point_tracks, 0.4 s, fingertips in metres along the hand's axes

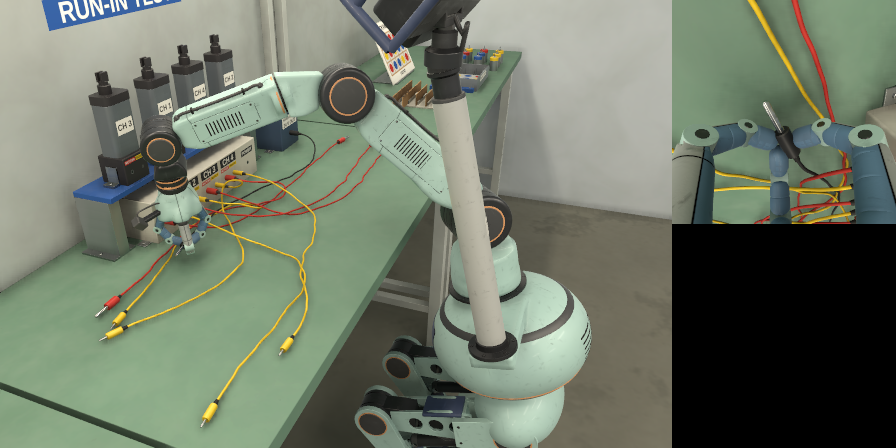R -309 45 1203, 4 79 61, -36 -56 75, 12, tips 0 -15 130, 14 9 132, -11 1 129. Base. Camera 631, -3 -88 -48
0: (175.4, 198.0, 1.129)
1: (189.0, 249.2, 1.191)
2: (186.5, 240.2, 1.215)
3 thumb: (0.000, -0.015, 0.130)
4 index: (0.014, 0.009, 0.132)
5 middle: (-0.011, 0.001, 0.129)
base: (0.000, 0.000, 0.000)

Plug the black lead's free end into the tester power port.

0: (180.5, 197.4, 1.124)
1: (193.6, 247.0, 1.191)
2: (191.6, 241.5, 1.205)
3 thumb: (0.000, -0.012, 0.128)
4 index: (0.002, 0.002, 0.124)
5 middle: (-0.002, 0.001, 0.124)
